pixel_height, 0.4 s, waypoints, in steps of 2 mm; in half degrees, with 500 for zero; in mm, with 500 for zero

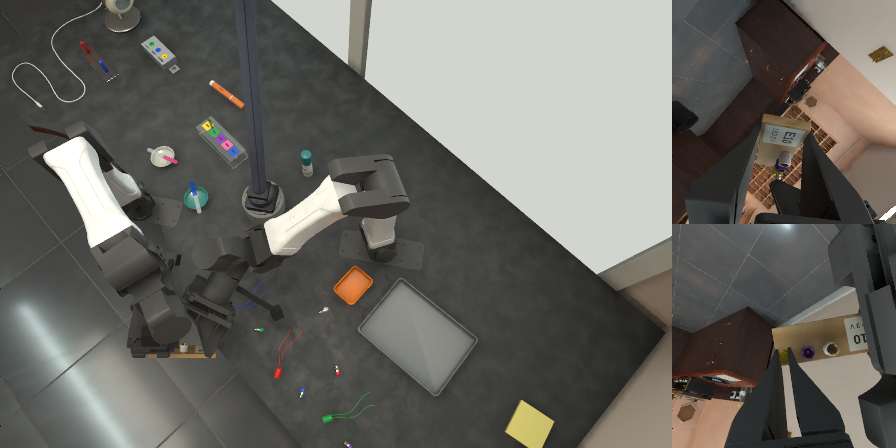R -328 910 128, -21 83 -52, 96 26 3, 9. L -240 958 111, -51 31 -80, 25 -84 -48, 43. Camera 1896, 0 93 36, 100 0 0

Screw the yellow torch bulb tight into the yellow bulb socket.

R157334493495523458497 L209346469500501501495
